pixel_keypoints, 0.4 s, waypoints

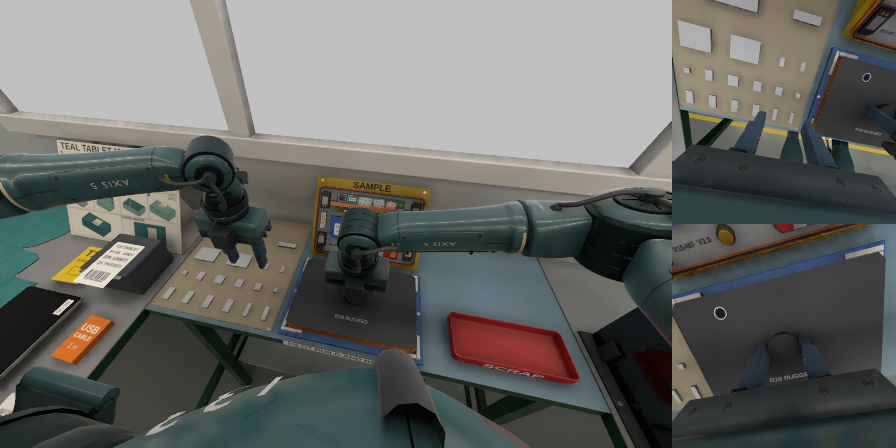R 41 149 530, 3 65 76, 98 13 -15, 42. L -173 68 486, 0 72 69, 98 14 -15, 50. Base. Head 12 43. Camera 1266, 0 -73 -69

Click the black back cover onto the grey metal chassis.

R521558500501597502537607498 L393480503428553502396545502 B500500500
